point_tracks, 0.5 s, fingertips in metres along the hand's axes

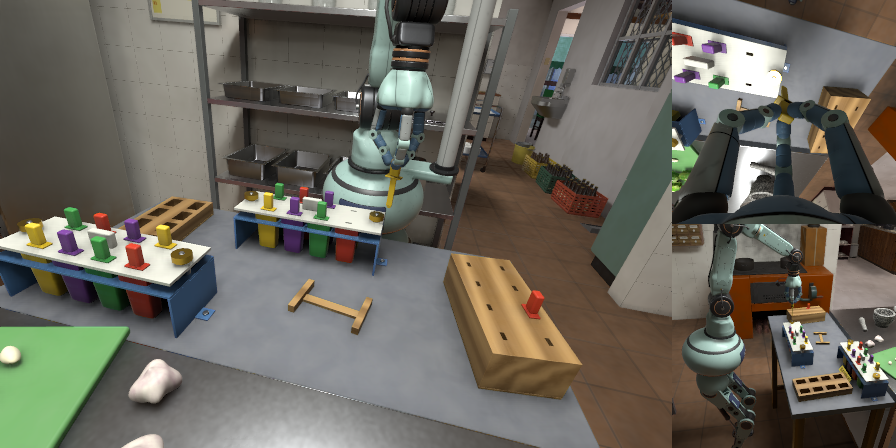R 109 -117 597, -6 90 44, 86 27 -43, 9, tips 0 -12 145, 12 6 146, -11 6 146. Base. Camera 383, 8 -89 -45
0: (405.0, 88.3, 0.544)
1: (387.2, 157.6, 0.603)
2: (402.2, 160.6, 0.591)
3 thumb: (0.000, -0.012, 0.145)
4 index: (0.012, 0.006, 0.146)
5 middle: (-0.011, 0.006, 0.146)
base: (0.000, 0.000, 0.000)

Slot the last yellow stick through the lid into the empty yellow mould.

0: (367.1, 85.7, 0.583)
1: (354.9, 151.7, 0.638)
2: (365.1, 153.0, 0.634)
3 thumb: (0.000, -0.002, 0.140)
4 index: (-0.004, -0.002, 0.137)
5 middle: (0.005, -0.001, 0.137)
